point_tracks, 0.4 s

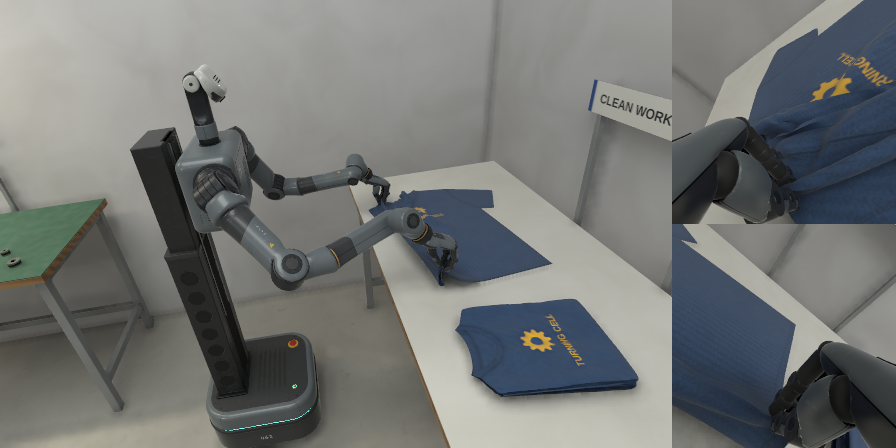R 330 121 1245, 19 84 51, 97 -23 2, 0, tips 15 38 123, 24 50 125, 6 51 124, -13 48 121. L 200 -99 1752, 11 85 51, -92 28 -26, 0, tips 16 -36 124, 24 -51 125, 6 -51 125, -13 -48 121. Base. Camera 1655, -11 -86 -51
0: (439.6, 229.9, 1.184)
1: (438.6, 262.9, 1.245)
2: (444.8, 261.4, 1.245)
3: (0.015, 0.038, 0.123)
4: (0.024, 0.050, 0.125)
5: (0.006, 0.051, 0.124)
6: (-0.013, 0.048, 0.121)
10: (379.4, 175.2, 1.691)
11: (378.9, 200.9, 1.750)
12: (383.0, 199.7, 1.755)
13: (0.016, -0.036, 0.124)
14: (0.024, -0.051, 0.125)
15: (0.006, -0.051, 0.125)
16: (-0.013, -0.048, 0.121)
base: (0.000, 0.000, 0.000)

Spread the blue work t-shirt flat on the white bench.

0: (439.6, 229.9, 1.184)
1: (438.6, 262.9, 1.245)
2: (444.9, 261.4, 1.245)
3: (0.021, 0.072, 0.105)
4: (0.022, 0.029, 0.114)
5: (0.006, 0.042, 0.119)
10: (377.3, 173.9, 1.705)
11: (376.8, 199.3, 1.765)
12: (381.2, 198.5, 1.767)
13: (0.023, -0.075, 0.105)
14: (0.022, -0.027, 0.113)
15: (0.006, -0.039, 0.118)
16: (-0.013, -0.047, 0.121)
